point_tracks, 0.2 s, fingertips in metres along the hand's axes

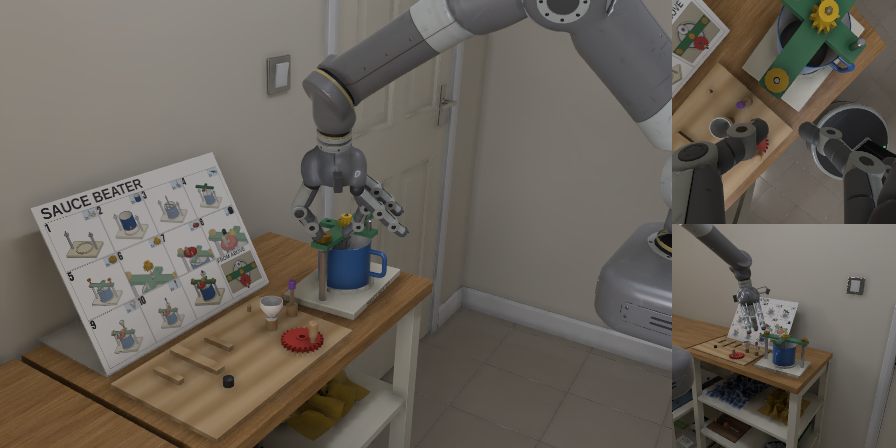R -6 9 1234, -1 81 59, 99 -6 11, 32, tips 0 -29 175, 30 125 157, 0 26 178, -30 121 160. Camera 669, 3 -93 -38
0: (332.8, 171.6, 1.163)
1: (317.7, 228.5, 1.231)
2: (346.2, 226.8, 1.237)
3 thumb: (0.000, -0.029, 0.175)
4 index: (0.030, 0.125, 0.157)
5 middle: (0.000, 0.026, 0.178)
6 ring: (-0.030, 0.121, 0.160)

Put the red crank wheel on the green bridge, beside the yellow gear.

0: (330.0, 191.8, 1.112)
1: (311.6, 246.5, 1.186)
2: (341.2, 243.1, 1.197)
3 thumb: (0.000, -0.030, 0.175)
5 middle: (0.000, 0.028, 0.178)
6 ring: (-0.030, 0.126, 0.156)
